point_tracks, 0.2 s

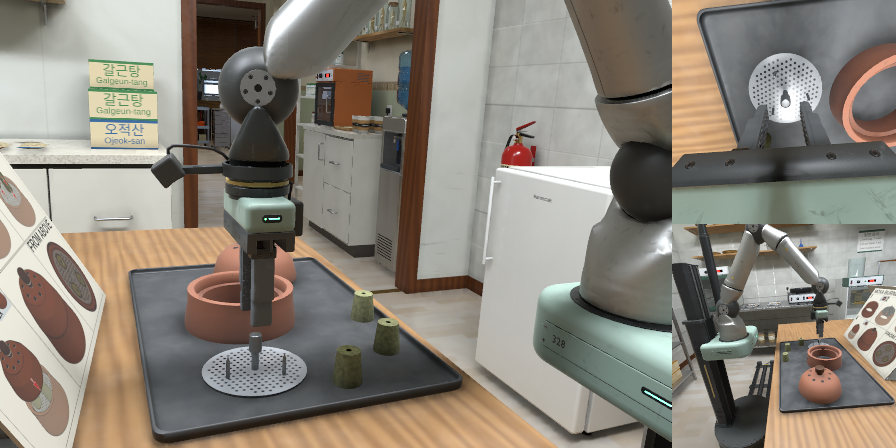R -85 87 587, -5 97 22, -38 -22 90, 36. Camera 298, 5 -97 -22
0: (256.3, 192.8, 0.561)
1: (261.5, 315.0, 0.562)
2: (248.3, 296.2, 0.612)

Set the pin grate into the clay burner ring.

0: (256.6, 204.3, 0.564)
1: (261.7, 325.7, 0.566)
2: (248.6, 306.1, 0.616)
